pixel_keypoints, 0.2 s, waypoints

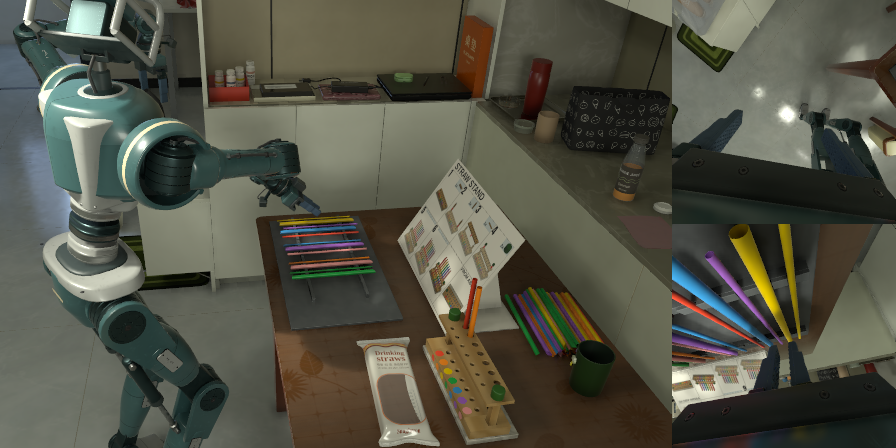R -61 -43 1866, 72 51 47, -17 -53 83, 14. L -547 -396 1891, -5 85 52, 66 42 -62, 110. Base. Camera 1766, 4 -85 -52

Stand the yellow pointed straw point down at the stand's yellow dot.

R447450505479485506477477506 L314244500 B500500500
